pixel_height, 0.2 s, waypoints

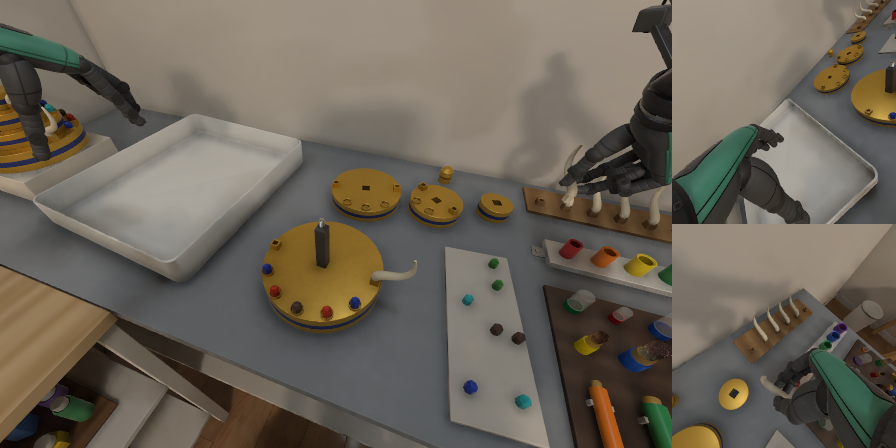R 382 260 353, -35 90 25, 93 36 2, 6, tips 14 36 124, 23 57 125, 6 58 125, -10 43 56, -22 42 51. L -326 183 347, 0 100 0, -57 0 -82, 96, tips 15 12 123, 21 -106 124, 4 -106 125, -13 -107 122, -28 -104 102. Base. Head -3 31. Camera 406, 1 72 70, 100 -1 0

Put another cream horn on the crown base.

R541180150500490501494t501518493i498490496m500490495r500500500l500500500 L091131223 B500500500
